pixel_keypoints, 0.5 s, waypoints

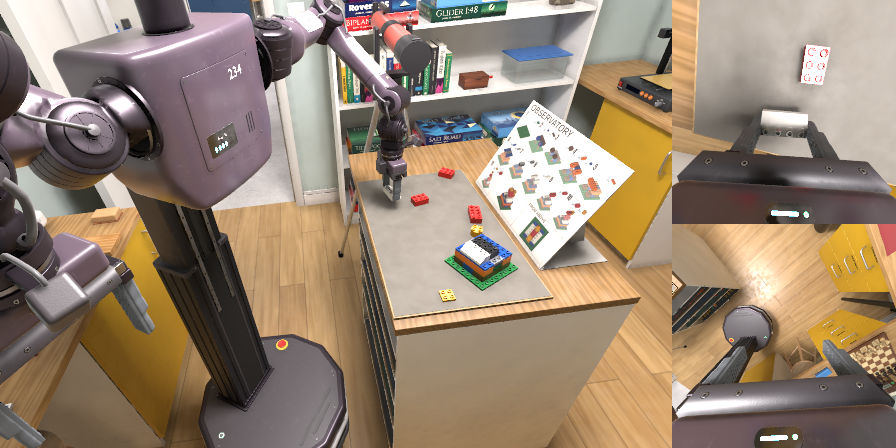R -227 136 356, 7 78 62, -44 58 -69, 110. L 173 -106 1209, 8 78 62, 33 57 -76, 63. Base. Camera 1557, -8 -78 -62

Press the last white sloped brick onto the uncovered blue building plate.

R178584500308638500184818501 L608417361612483372596465368
